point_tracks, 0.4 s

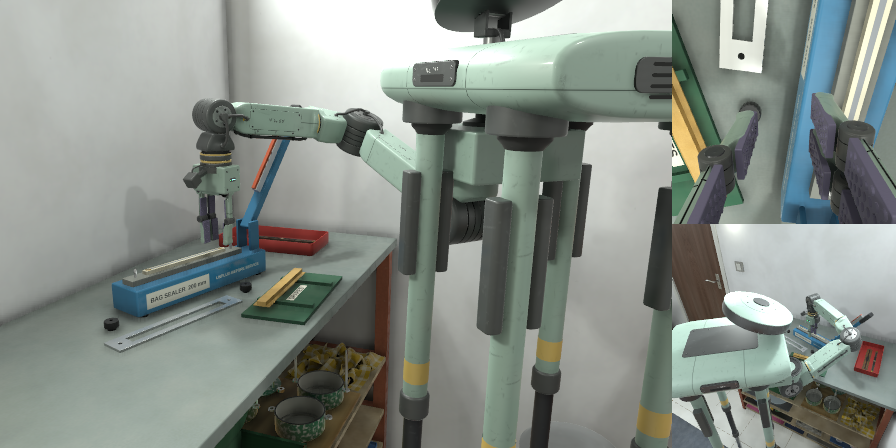R -247 22 1168, -2 97 25, -88 -13 46, 36. Base. Camera 436, 1 -97 -24
0: (215.5, 176.9, 1.139)
1: (227.9, 235.2, 1.155)
2: (207.4, 231.5, 1.181)
base: (0.000, 0.000, 0.000)

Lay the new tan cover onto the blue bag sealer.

0: (263.1, 179.7, 1.134)
1: (276.6, 237.6, 1.154)
2: (252.4, 235.0, 1.172)
